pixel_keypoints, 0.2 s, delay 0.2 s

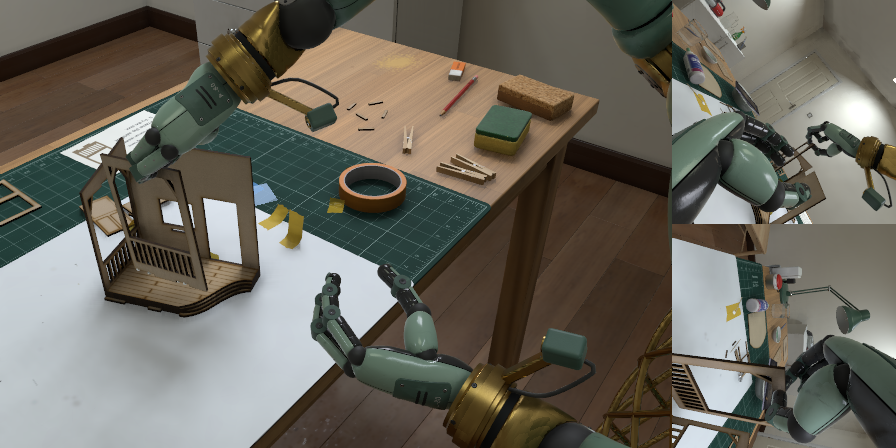R -174 -47 647, -63 48 61, -45 42 -79, 0, tips 14 31 90, 16 42 91, 6 38 53. L 20 47 561, -29 -76 58, 96 -22 19, 31, tips 12 -18 104, 18 -61 105, 3 -61 105. Camera 543, 0 -81 -59

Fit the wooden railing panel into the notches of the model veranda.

R374383552295465526285480525t501504498i501496497m500500501 L578796498557576499492601498t500500500i500500500m500500500
